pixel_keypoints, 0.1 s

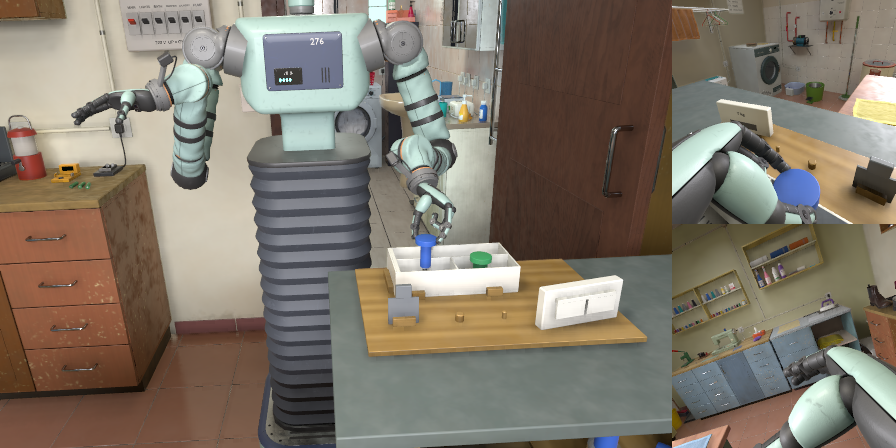R -448 -200 950, -30 66 -69, -95 -13 30, 81, tips 13 -10 103, 18 89 104, 3 90 105. L 178 24 968, -34 91 -24, -84 -17 52, 23, tips 12 -13 105, 12 -60 105, 5 -38 53. Base. Camera 1357, -4 -93 -35

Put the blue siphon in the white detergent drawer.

R300296500 L608438502583519498597522506t501480496i503520494m500500500 B500500500
